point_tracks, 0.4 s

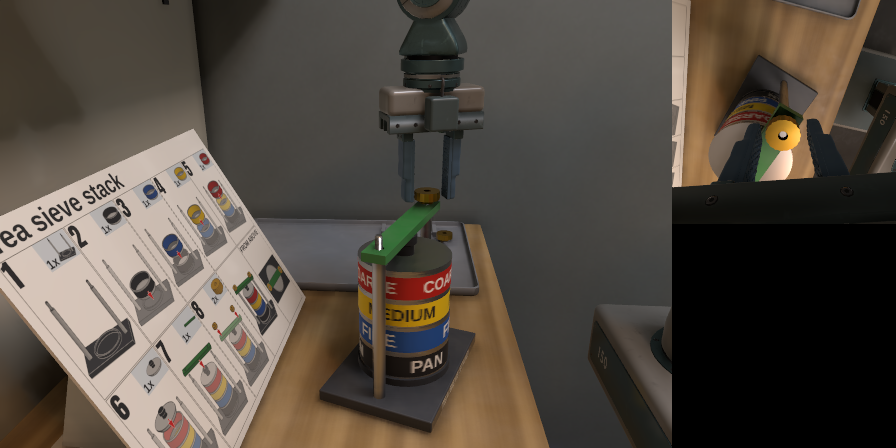R 111 -42 660, 3 94 34, 98 -9 16, 40. Base. Camera 397, -3 -94 -34
0: (430.3, 86.0, 0.619)
1: (402.9, 190.2, 0.655)
2: (450.7, 186.4, 0.665)
base: (0.000, 0.000, 0.000)

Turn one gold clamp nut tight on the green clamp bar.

0: (430.1, 86.2, 0.620)
1: (418.2, 195.1, 0.635)
2: (435.3, 182.3, 0.685)
